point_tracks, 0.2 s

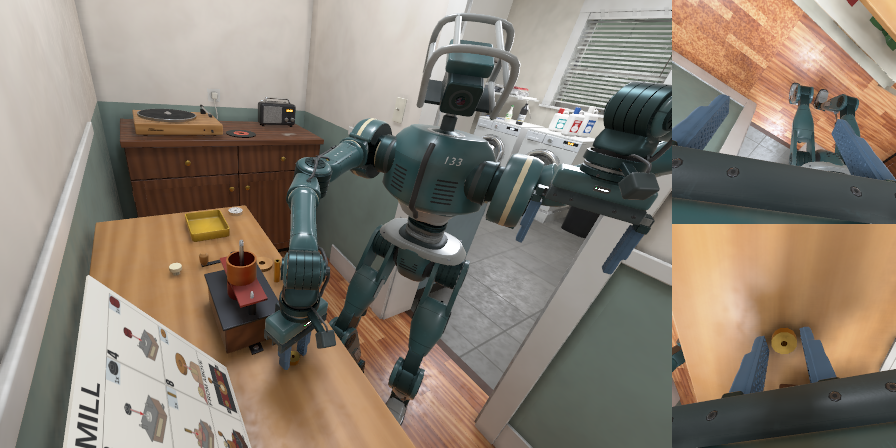R -83 254 590, -14 87 48, -65 29 -70, 35. L 360 39 481, -13 87 47, -82 -37 45, 110. Base. Camera 529, 13 -87 -47
0: (297.6, 308.9, 0.532)
1: (302.7, 345.9, 0.609)
2: (281.6, 362.5, 0.570)
10: (604.3, 175.7, 0.424)
11: (518.1, 231.8, 0.510)
12: (613.1, 264.9, 0.452)
base: (0.000, 0.000, 0.000)

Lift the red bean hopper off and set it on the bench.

0: (297.8, 306.7, 0.530)
1: (302.9, 344.2, 0.607)
2: (281.7, 360.7, 0.568)
